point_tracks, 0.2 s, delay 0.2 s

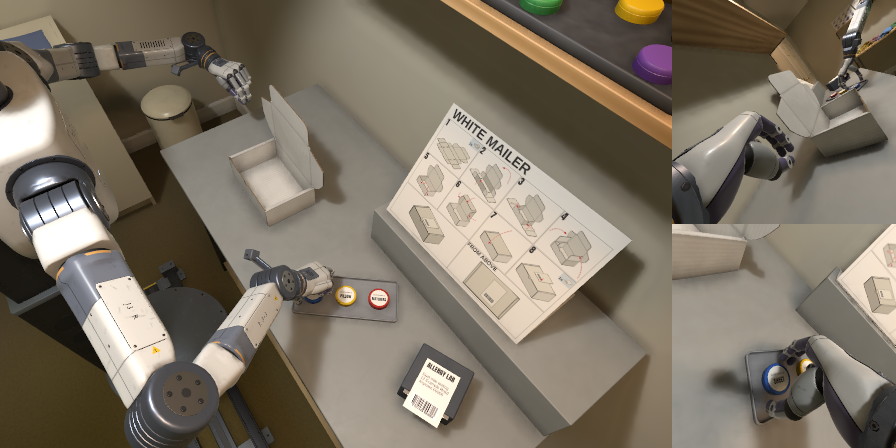R -61 163 1057, -1 57 82, 71 -57 40, 65, tips 15 7 124, 24 87 126, 7 87 125, -10 40 66, -21 39 59. L -281 -378 1307, 50 76 41, -61 -2 79, 3, tips 15 -38 124, 23 -56 125, 7 -56 125, -10 -40 66, -22 -39 59. Base. Camera 997, 0 -57 -82
0: (308.2, 265.5, 0.958)
1: (297.4, 300.3, 1.040)
2: (322.8, 278.4, 1.074)
3: (0.015, 0.007, 0.124)
4: (0.024, 0.087, 0.126)
5: (0.007, 0.087, 0.125)
6: (-0.010, 0.040, 0.066)
7: (-0.021, 0.039, 0.059)
10: (218.2, 62.6, 1.258)
11: (240.8, 99.4, 1.316)
12: (244.2, 97.8, 1.298)
13: (0.015, -0.038, 0.124)
14: (0.023, -0.056, 0.125)
15: (0.007, -0.056, 0.125)
16: (-0.010, -0.040, 0.066)
17: (-0.022, -0.039, 0.059)
base: (0.000, 0.000, 0.000)

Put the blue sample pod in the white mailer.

0: (308.6, 269.5, 0.974)
1: (298.1, 303.5, 1.056)
2: (323.1, 281.8, 1.090)
3: (0.015, 0.008, 0.124)
4: (0.024, 0.086, 0.126)
7: (-0.021, 0.039, 0.058)
10: (218.1, 62.6, 1.258)
11: (240.8, 99.4, 1.317)
12: (244.2, 97.8, 1.298)
13: (0.015, -0.037, 0.124)
16: (-0.010, -0.040, 0.067)
17: (-0.021, -0.039, 0.059)
